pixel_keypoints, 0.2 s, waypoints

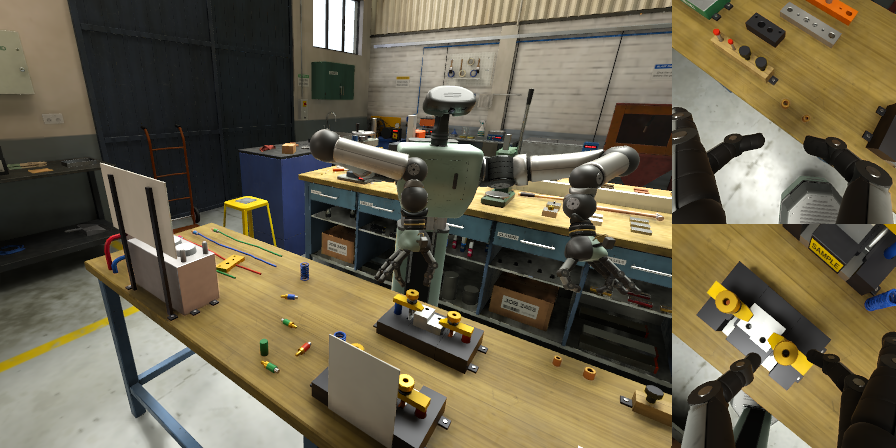R 223 161 982, 1 100 2, -99 1 -13, 52, tips 0 -36 145, 23 102 129, 0 34 147, -23 102 129. L 654 178 892, -6 97 -24, -100 -5 7, 39, tips 0 30 129, 23 -101 131, 0 -28 131, -23 -103 129. Base. Camera 655, 2 -94 -35

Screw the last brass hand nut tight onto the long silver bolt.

R579523482589583501565586501t500500500i500500501m500500500r500500500 L745533500736600500764602500t500501500i500497497m500500500r500500500 B500500500
